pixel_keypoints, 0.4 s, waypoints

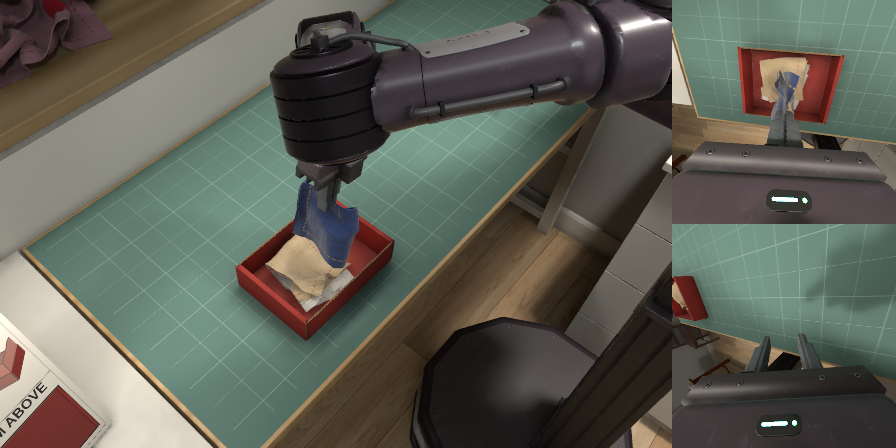R 400 -307 1336, -38 83 42, 55 -16 82, 39. L -14 -36 1017, -11 68 72, 67 -49 56, 3. Base. Camera 979, 3 -61 -79

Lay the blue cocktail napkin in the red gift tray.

R721196500 L479410501476491499464503496 B500500500
